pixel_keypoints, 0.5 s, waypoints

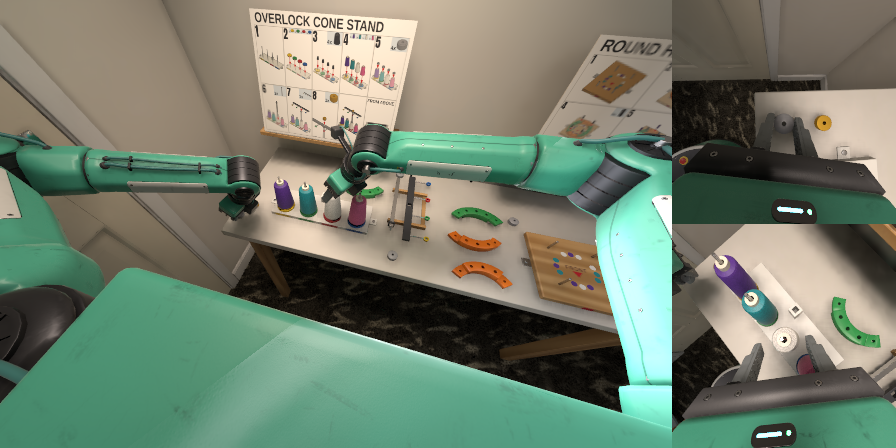R -1 -89 620, -33 25 91, 71 -57 42, 62. L -297 -35 684, -42 35 84, 46 -72 53, 28. Base. Camera 586, 0 -58 -81

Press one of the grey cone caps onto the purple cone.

R555447373522479414541465395 L413412373424437403416441431 B500500500
